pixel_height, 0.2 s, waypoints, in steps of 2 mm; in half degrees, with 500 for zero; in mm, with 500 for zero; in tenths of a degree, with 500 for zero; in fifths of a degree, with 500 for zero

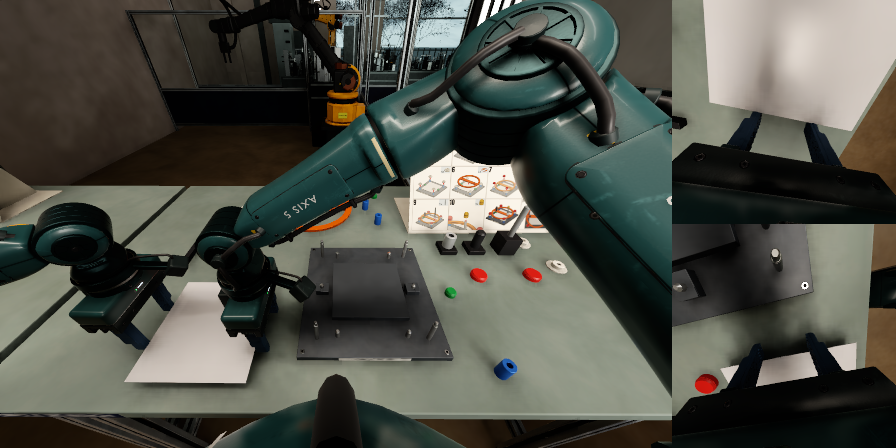R -122 389 204, 2 100 0, -1 0 -100, 60. L -322 386 207, -3 100 -1, -1 -1 -100, 60. Base. Head 0 38. Camera 1263, 0 62 79, 100 0 0

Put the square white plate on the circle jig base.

R261316451500500503500 L152314452500501498500
